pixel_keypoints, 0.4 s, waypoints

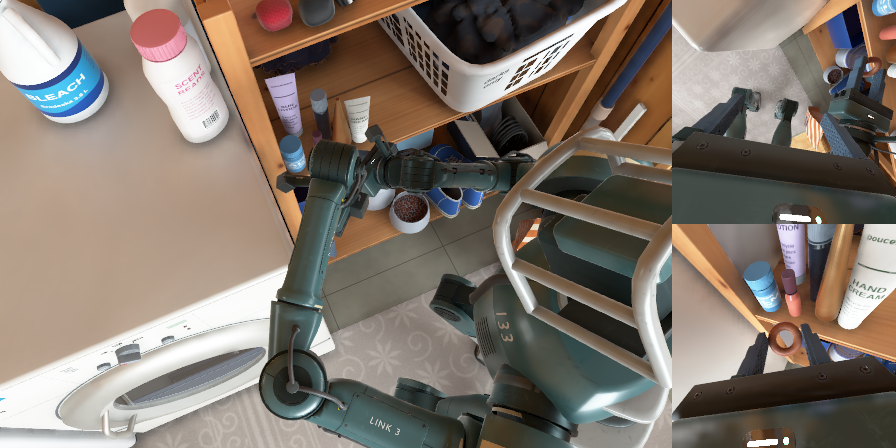R 19 -126 1120, -63 -16 76, 57 -76 31, 46. L 13 -5 930, 7 38 92, 38 -86 33, 110. Camera 1778, -7 -38 -92

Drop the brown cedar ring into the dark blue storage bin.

R546452589503458584518430581 L506489610
